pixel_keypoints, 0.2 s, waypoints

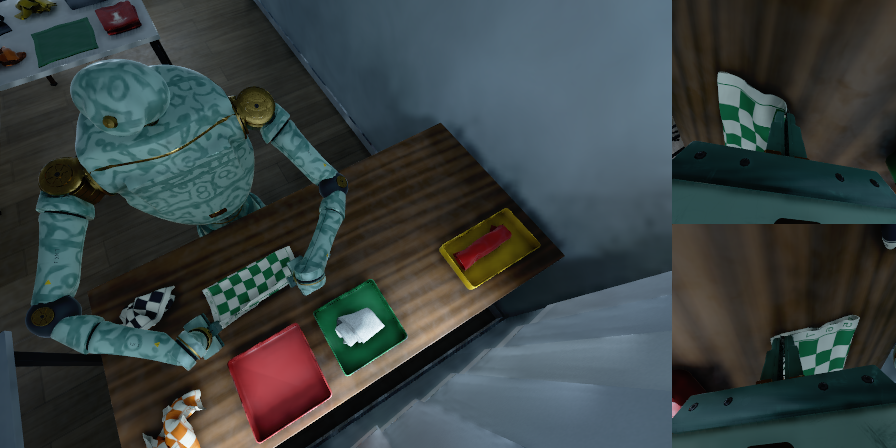R -371 318 938, -5 6 100, -57 -82 2, 4. L -130 174 999, -29 19 94, 48 88 -3, 2. Base. Camera 1005, 0 -42 -91

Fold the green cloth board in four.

R365669500383658500377644501 L467575499463585499458569500 B500500500
